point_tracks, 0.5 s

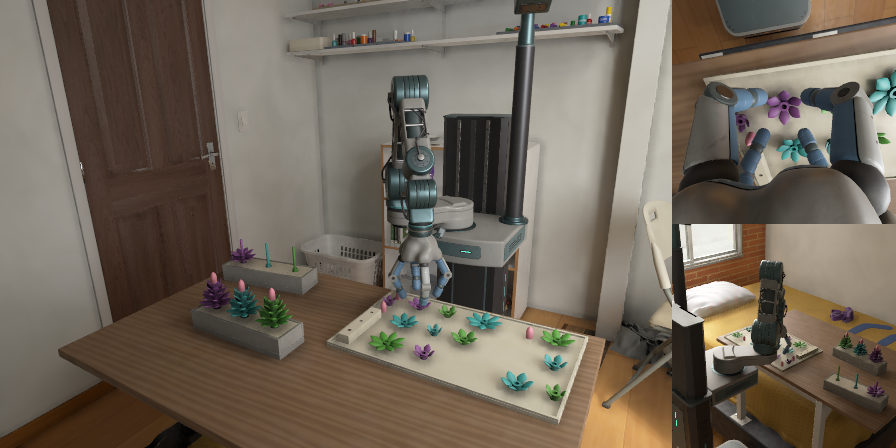R 217 175 1231, 5 95 30, 4 30 -95, 66, tips 0 -42 157, 42 0 157, 0 43 157, -43 0 157. Base. Camera 601, -4 -95 -30
0: (419.1, 247.3, 1.194)
1: (415.5, 283.7, 1.272)
2: (422.2, 298.2, 1.190)
3: (0.000, -0.042, 0.157)
4: (0.042, 0.000, 0.157)
5: (0.000, 0.043, 0.157)
6: (-0.043, 0.000, 0.157)
base: (0.000, 0.000, 0.000)

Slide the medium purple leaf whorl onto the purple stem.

0: (418.9, 248.9, 1.196)
1: (415.5, 285.3, 1.273)
2: (422.2, 299.7, 1.192)
5: (0.000, 0.042, 0.158)
